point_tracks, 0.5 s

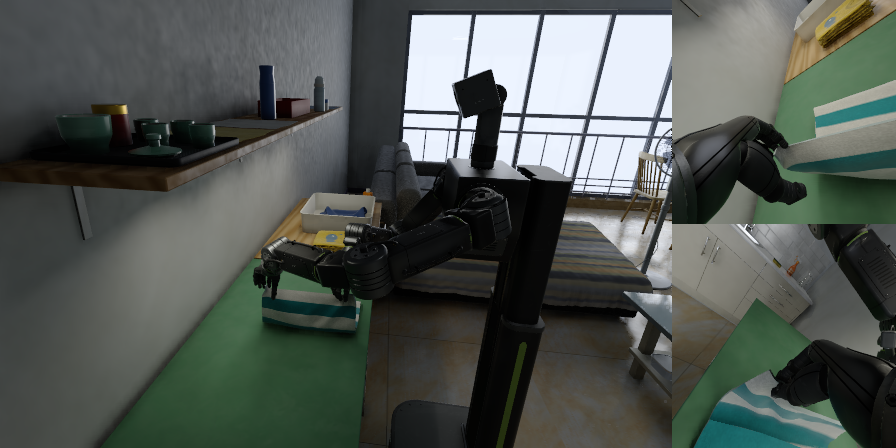R 26 218 1112, -10 98 20, -40 14 -91, 0, tips 13 34 105, 19 44 106, 3 44 107, -11 40 103, -23 40 92. L -196 198 1116, -11 92 38, 42 39 -82, 49, tips 13 -8 105, 17 -69 105, 3 -70 105, -11 -70 102, -23 -72 92. Base. Camera 1500, 2 -94 -35
0: (348.0, 257.5, 1.089)
1: (344.9, 295.0, 1.121)
2: (342.3, 297.1, 1.103)
3: (0.013, 0.034, 0.105)
4: (0.019, 0.044, 0.106)
5: (0.003, 0.044, 0.107)
6: (-0.011, 0.040, 0.103)
7: (-0.023, 0.040, 0.092)
10: (271.1, 253.5, 1.070)
11: (272.6, 295.5, 1.087)
12: (266.3, 283.2, 1.144)
13: (0.013, -0.008, 0.105)
14: (0.017, -0.069, 0.105)
15: (0.003, -0.070, 0.105)
16: (-0.011, -0.070, 0.102)
17: (-0.023, -0.072, 0.092)
base: (0.000, 0.000, 0.000)

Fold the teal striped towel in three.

0: (349.7, 257.6, 1.140)
1: (347.2, 293.1, 1.176)
2: (344.7, 295.3, 1.157)
3: (0.021, 0.078, 0.073)
4: (0.014, 0.016, 0.090)
5: (0.005, 0.028, 0.097)
6: (-0.011, 0.038, 0.103)
10: (277.7, 254.2, 1.129)
11: (279.2, 294.5, 1.144)
12: (272.6, 282.7, 1.203)
13: (0.013, -0.009, 0.105)
14: (0.015, -0.077, 0.104)
15: (0.004, -0.067, 0.105)
